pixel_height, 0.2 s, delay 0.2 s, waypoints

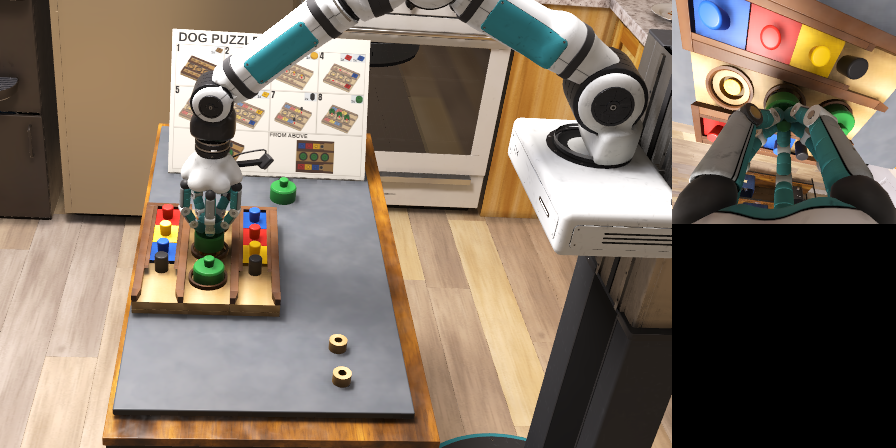R -140 930 1411, 0 100 0, -53 0 -85, 13, tips 0 -13 146, 12 -4 147, 8 11 147, -9 13 146, -14 -4 146. Base. Camera 1033, 5 54 84, 100 -9 0

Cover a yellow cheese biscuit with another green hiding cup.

R209224101500501500487t500515490i478507485m484481484r513482486l522507485 B500500500
